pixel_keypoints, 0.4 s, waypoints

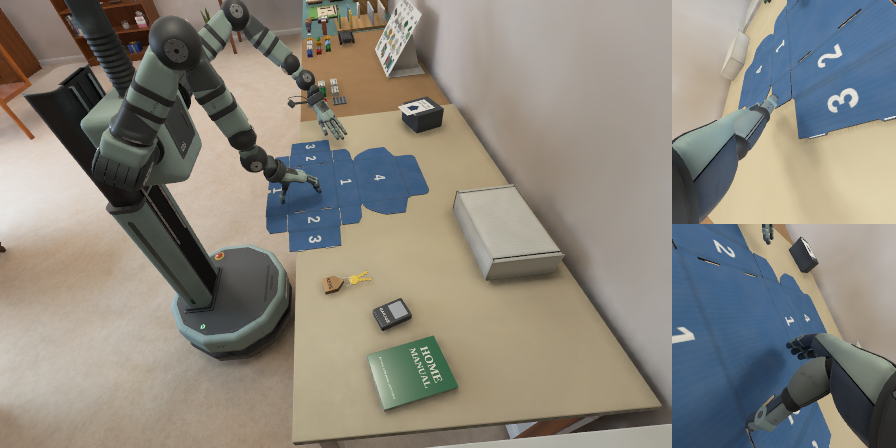R -110 -89 987, 12 71 70, 88 -40 25, 81, tips 13 -16 100, 18 95 101, 3 95 102, -11 96 99. L -34 -354 1251, 15 61 78, -63 -55 55, 24, tips 47 -87 63, 23 -121 81, 4 -126 89, -15 -122 82. Base. Camera 1462, -9 -69 -72

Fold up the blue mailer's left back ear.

R445396553441450558469431551t500499500i500500500m500500500r500501500 L490317519492360504496365506t500500500i500500500m500498497r500500500 B500500500
